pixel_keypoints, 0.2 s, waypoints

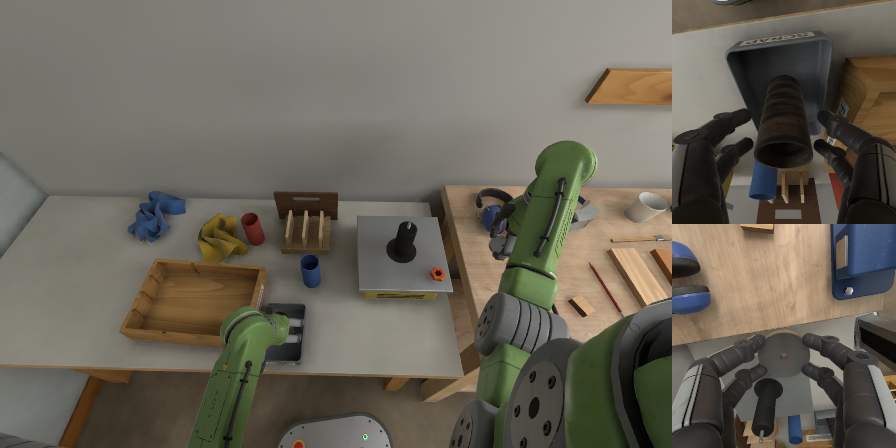R 399 50 737, 0 60 80, -17 79 -59, 37, tips 19 -26 146, 18 27 146, -18 28 146, -18 -27 146. L -147 267 810, 6 26 96, -99 -13 10, 71, tips 19 43 147, 18 -43 146, -18 -44 147, -18 44 147. Base. Camera 788, 0 -60 -80

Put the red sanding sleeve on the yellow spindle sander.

R690483500663519494667541506t499523491i503466486m503466486r503534486 L430649476424642480461650479t499501500i500499500m500500500r500501500 B500500500
